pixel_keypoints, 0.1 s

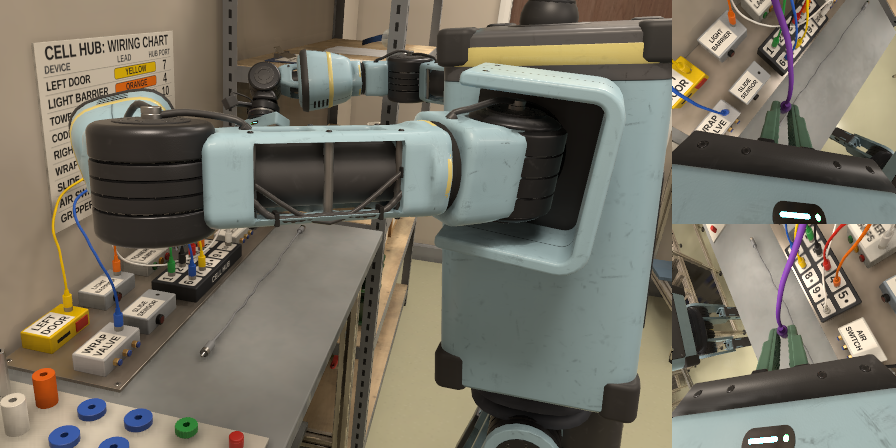R -158 -100 1214, -3 96 -27, -85 11 52, 12. L -251 14 914, 1 60 80, 96 -22 15, 12. Base. Camera 546, 6 -93 -36

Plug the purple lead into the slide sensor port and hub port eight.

R410361469402442468395443463 L309443536332507537319511538 B500500500
